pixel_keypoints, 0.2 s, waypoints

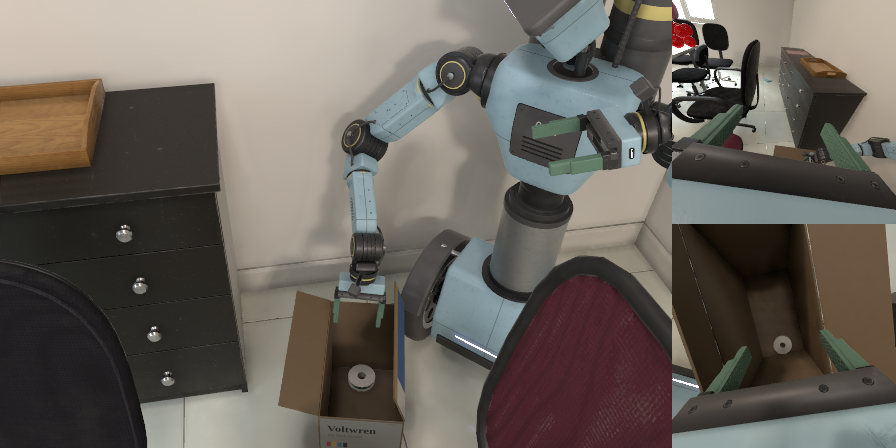R 54 241 1609, -9 90 43, -99 -11 1, 96. L 332 -118 995, -97 17 17, 4 -57 82, 110. Camera 1614, 0 -75 -66

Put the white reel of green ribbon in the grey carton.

R526563476545631475495623473 L789365500
